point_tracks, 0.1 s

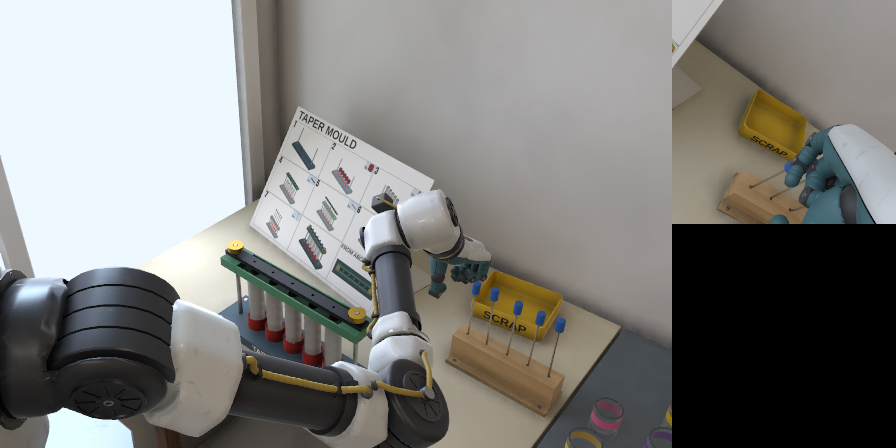R 188 106 1176, -1 83 56, 68 -41 61, 14, tips 17 27 107, 18 67 108, 6 44 74, -10 40 66, -22 39 60. Base. Camera 1729, 1 -83 -56
0: (456.3, 227.6, 1.108)
1: (442.3, 291.8, 1.166)
2: (454.2, 282.4, 1.186)
3: (0.017, 0.027, 0.107)
4: (0.018, 0.067, 0.108)
5: (0.006, 0.044, 0.074)
6: (-0.010, 0.040, 0.066)
7: (-0.022, 0.039, 0.060)
base: (0.000, 0.000, 0.000)

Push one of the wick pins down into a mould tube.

0: (496.7, 236.9, 1.091)
1: (479.6, 301.1, 1.149)
2: (492.7, 292.4, 1.168)
3: (0.017, 0.026, 0.106)
5: (0.006, 0.043, 0.074)
7: (-0.021, 0.039, 0.060)
